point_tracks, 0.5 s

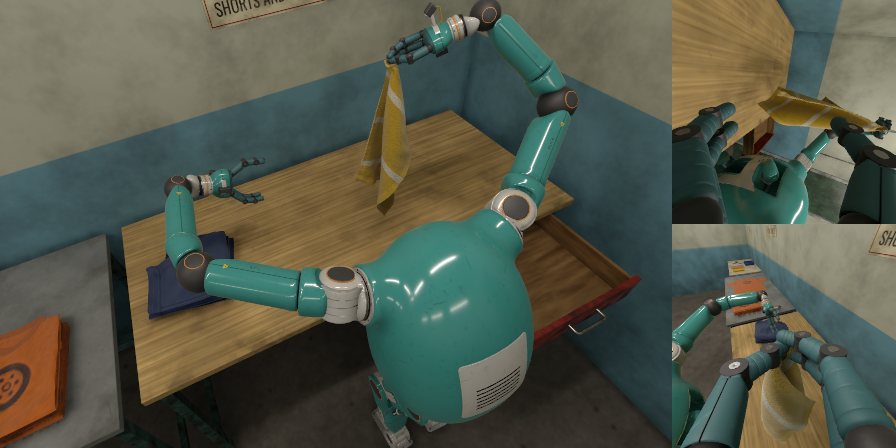R 147 -423 972, -90 34 25, -9 -74 67, 0, tips 0 -2 145, 12 0 145, -12 10 148. L -237 -136 1161, 84 -17 51, 17 -81 -55, 105, tips 0 62 145, 12 -61 147, -12 -61 147. Base. Camera 1871, -8 -67 -73
0: (438.0, 36.1, 0.941)
1: (393.3, 59.9, 0.965)
2: (391.7, 56.4, 0.979)
3: (0.000, -0.002, 0.145)
4: (0.012, 0.000, 0.145)
5: (-0.012, 0.010, 0.148)
10: (218.6, 183.1, 1.100)
11: (259.0, 160.1, 1.126)
12: (256.5, 196.1, 1.196)
13: (0.000, 0.062, 0.145)
14: (0.012, -0.061, 0.147)
15: (-0.012, -0.061, 0.147)
base: (0.000, 0.000, 0.000)

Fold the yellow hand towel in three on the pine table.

0: (436.6, 35.0, 0.933)
1: (390.9, 57.5, 0.955)
2: (389.5, 54.1, 0.968)
3: (0.000, 0.020, 0.131)
4: (0.012, -0.012, 0.138)
5: (-0.012, -0.012, 0.138)
10: (216.6, 183.5, 1.102)
11: (257.2, 160.5, 1.124)
12: (255.1, 196.1, 1.197)
13: (0.000, 0.063, 0.146)
